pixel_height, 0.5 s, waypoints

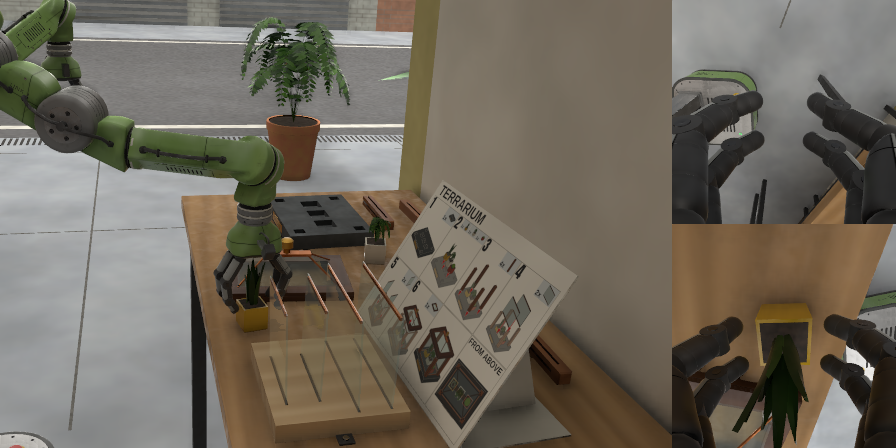R -114 615 1217, 0 100 0, -91 0 -42, 62, tips 18 -39 147, 18 39 147, -18 39 147, -18 -39 147. L -671 469 1908, 0 100 0, 80 0 60, 33, tips 18 25 146, 18 -24 147, -18 -24 147, -18 25 147. Base. Camera 672, 2 36 93, 100 -6 0

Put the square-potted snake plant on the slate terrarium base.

R252302045500500499501t500501500i500499500m500499500r500501500 L063113202500500500501t500501500i500500500m500500500r500500500
